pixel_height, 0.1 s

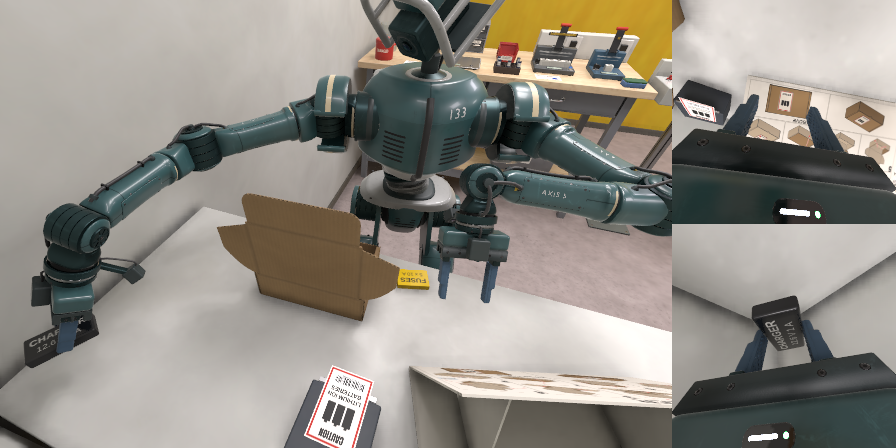R -464 500 289, -40 87 -30, 60 0 -80, 49. L 239 495 365, -6 87 -49, 99 1 -11, 68. Base. Camera 628, 0 66 75, 100 0 0

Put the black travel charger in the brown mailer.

R063328132499500500485 L463291135500500500500 B467517473
